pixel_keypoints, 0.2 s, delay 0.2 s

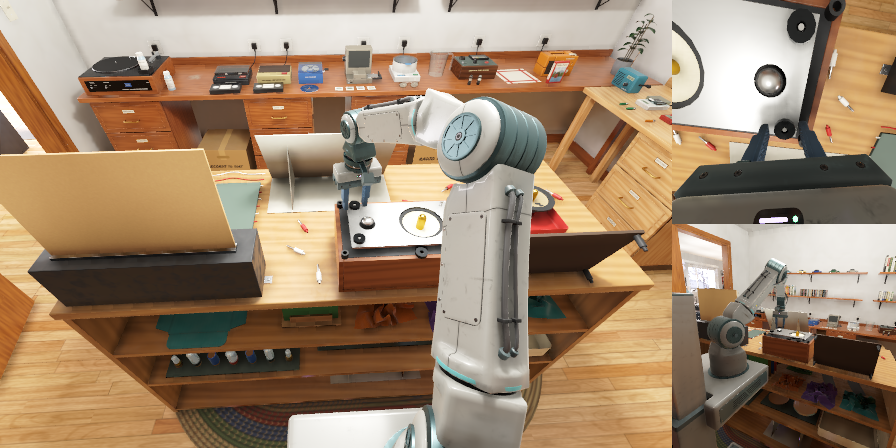R 50 -56 858, -1 70 71, -96 19 -20, 42. Base. Head -3 45. Camera 736, 0 -71 -71

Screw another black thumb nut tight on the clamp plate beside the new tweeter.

R520411500522466495514468505 B500500500
